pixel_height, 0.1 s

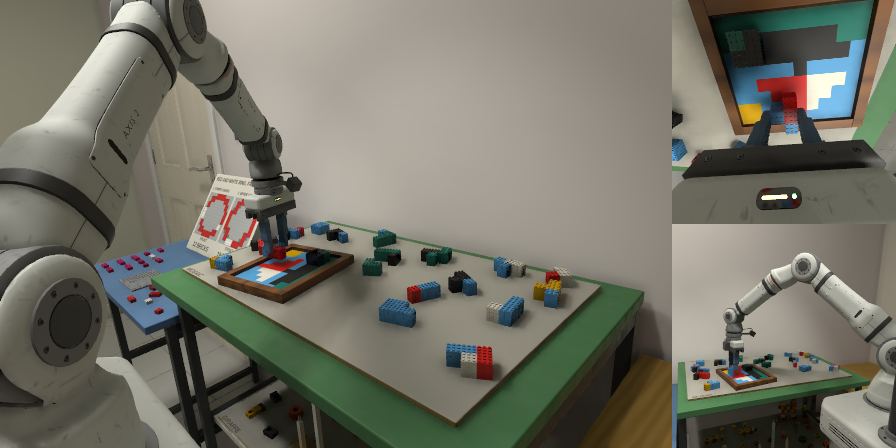R -162 299 920, 1 100 0, -61 0 -79, 37. Base. Camera 363, -2 27 96, 100 8 0

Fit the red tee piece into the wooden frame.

R275245058500500500490
